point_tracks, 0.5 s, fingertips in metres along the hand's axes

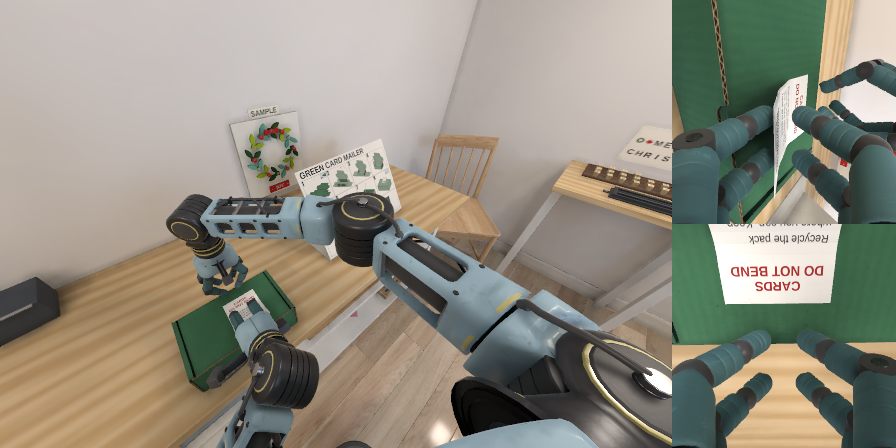R -272 147 563, -7 71 70, -76 41 -50, 18, tips 18 -17 131, 19 17 131, -19 17 131, -19 -17 131. L -187 208 481, -55 3 84, -37 -91 -21, 11, tips 19 13 131, 19 -14 131, -19 -14 131, -19 14 131. Base. Camera 1372, 0 -77 -64
0: (211.7, 251.6, 0.480)
1: (234.1, 277.5, 0.573)
2: (219.2, 285.6, 0.554)
3 thumb: (0.018, -0.017, 0.131)
4 index: (0.019, 0.017, 0.131)
5 middle: (-0.019, 0.017, 0.131)
6 ring: (-0.019, -0.017, 0.131)
10: (263.6, 342.8, 0.381)
11: (244.6, 313.8, 0.478)
12: (251.0, 325.4, 0.484)
13 thumb: (0.019, 0.013, 0.131)
14 index: (0.019, -0.014, 0.131)
15 middle: (-0.019, -0.014, 0.131)
16 ring: (-0.019, 0.014, 0.131)
base: (0.000, 0.000, 0.000)

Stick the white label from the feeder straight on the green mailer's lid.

0: (212.8, 253.6, 0.487)
1: (234.7, 278.6, 0.581)
2: (220.1, 286.6, 0.562)
4 index: (0.019, 0.017, 0.132)
10: (263.6, 342.9, 0.381)
11: (245.8, 315.8, 0.479)
12: (249.9, 323.4, 0.483)
13 thumb: (0.019, 0.004, 0.131)
14 index: (0.019, -0.004, 0.131)
15 middle: (-0.019, -0.004, 0.131)
16 ring: (-0.019, 0.005, 0.131)
